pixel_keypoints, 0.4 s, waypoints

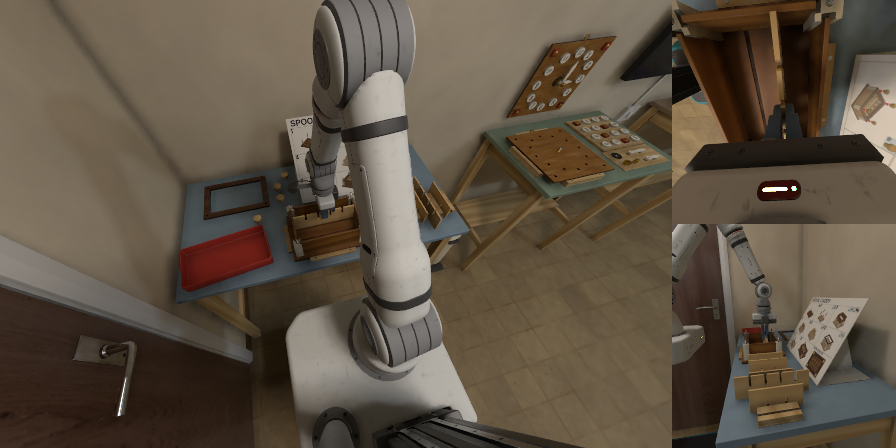R -39 -35 825, 0 57 82, -26 -80 55, 5. Base. Camera 738, 0 -56 -83

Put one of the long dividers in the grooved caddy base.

R486451513488488515488484508
